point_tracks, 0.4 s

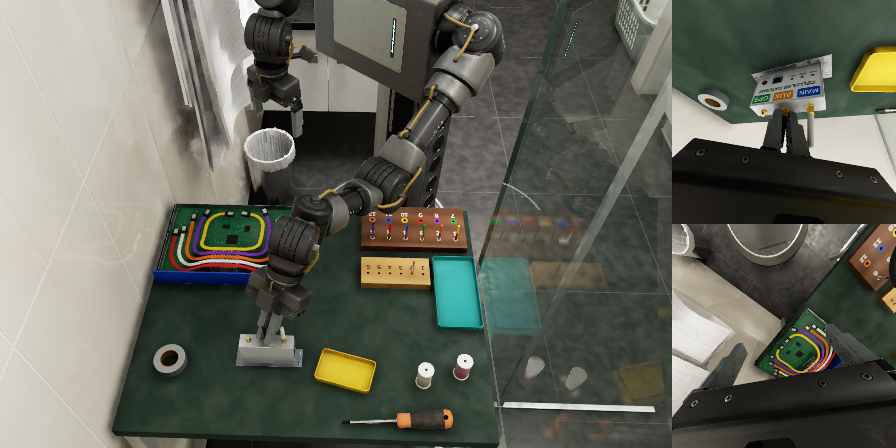R -128 -230 1277, 0 63 77, 75 51 -42, 110. L -133 210 1105, -29 88 39, 83 43 -35, 8. Camera 1077, 0 -63 -77
0: (271.5, 72.2, 1.185)
1: (255.7, 105.4, 1.305)
2: (297.9, 131.1, 1.250)
10: (280.7, 280.5, 1.058)
11: (270.8, 337.5, 1.100)
12: (259.1, 330.2, 1.110)

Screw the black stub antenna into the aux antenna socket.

0: (271.2, 72.3, 1.185)
1: (255.4, 105.4, 1.305)
2: (297.6, 131.1, 1.250)
10: (272.2, 277.5, 1.063)
11: (275.2, 337.3, 1.100)
12: (254.1, 331.1, 1.108)
